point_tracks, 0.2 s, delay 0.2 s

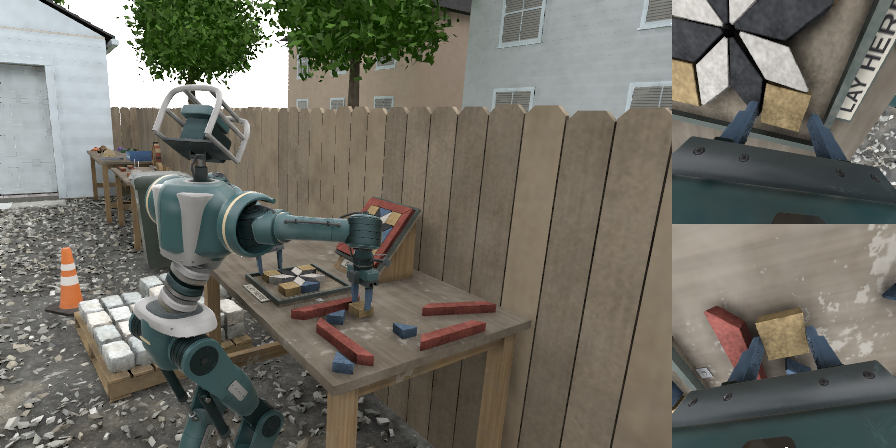R 82 256 1457, -3 97 22, 55 20 -81, 58. L -250 170 1718, 5 96 29, -86 19 -48, 68. Base. Camera 623, 3 -97 -23
0: (361.8, 266.6, 1.431)
1: (353.2, 297.8, 1.489)
2: (367.6, 306.1, 1.426)
10: (266.4, 237.9, 1.684)
11: (258.7, 270.3, 1.698)
12: (280.0, 264.9, 1.739)
base: (0.000, 0.000, 0.000)

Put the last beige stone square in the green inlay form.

0: (352.7, 246.2, 1.472)
1: (345.2, 277.6, 1.528)
2: (357.7, 284.2, 1.470)
10: (256.5, 226.3, 1.730)
11: (242.7, 258.9, 1.731)
12: (274.1, 252.7, 1.793)
